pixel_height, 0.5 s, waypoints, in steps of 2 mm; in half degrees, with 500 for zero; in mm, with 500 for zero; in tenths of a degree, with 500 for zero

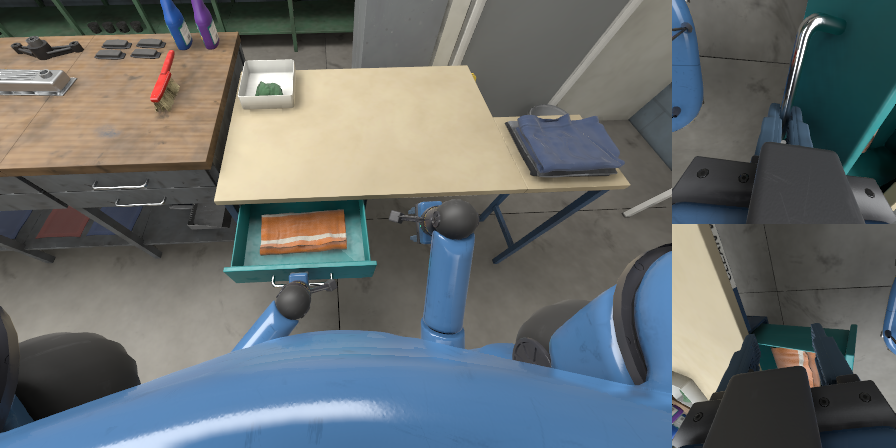R 214 626 343, -3 90 44, 5 44 -90, 60. L -101 803 232, -2 90 44, -5 -44 90, 11. Base. Camera 1511, 0 88 48, 100 0 0

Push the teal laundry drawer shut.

R414224442500500500500 L303227354547500502489 B500500500
